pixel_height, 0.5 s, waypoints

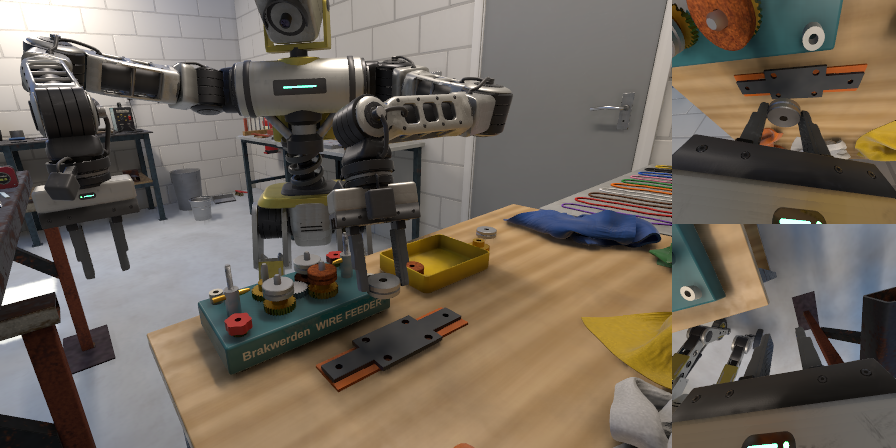R -339 215 491, 0 100 0, -84 0 -55, 33. L 50 230 442, 9 93 -37, 98 0 22, 43. Base. Camera 327, -1 32 95, 100 5 0

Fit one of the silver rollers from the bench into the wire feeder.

R106264112 L281246127500467501490 B500500500
